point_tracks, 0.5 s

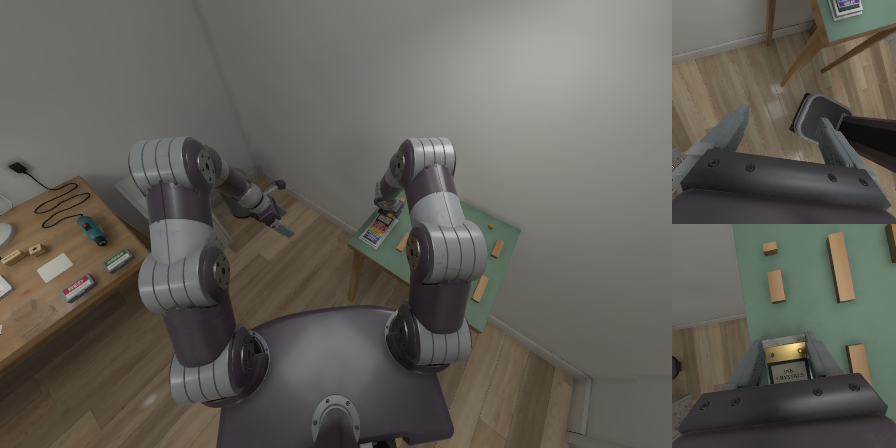R 216 -54 891, 29 19 94, 79 51 -35, 57. L -176 -4 789, 43 44 79, 38 70 -60, 94. Base. Camera 761, 0 -56 -83
0: (387.3, 200.8, 0.779)
1: (381.1, 204.9, 0.904)
2: (398.0, 214.2, 0.878)
10: (261.5, 204.6, 0.694)
11: (289.1, 233.7, 0.754)
12: (281.1, 211.0, 0.823)
base: (0.000, 0.000, 0.000)

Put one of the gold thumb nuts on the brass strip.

0: (387.9, 198.9, 0.770)
1: (379.7, 202.2, 0.899)
2: (400.5, 213.7, 0.867)
10: (261.5, 204.6, 0.694)
11: (289.0, 233.7, 0.755)
12: (281.0, 211.0, 0.823)
